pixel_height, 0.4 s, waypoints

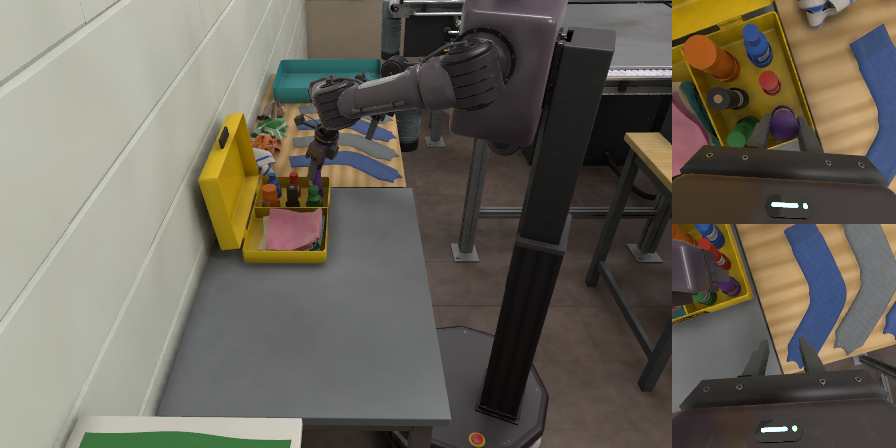R 95 734 1488, -30 95 7, 24 0 97, 43. L -77 815 1393, -28 95 13, 43 0 90, 36. Base. Camera 905, -1 59 81, 100 2 0

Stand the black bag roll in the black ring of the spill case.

R370131171 L314174081500500500490 B500500500
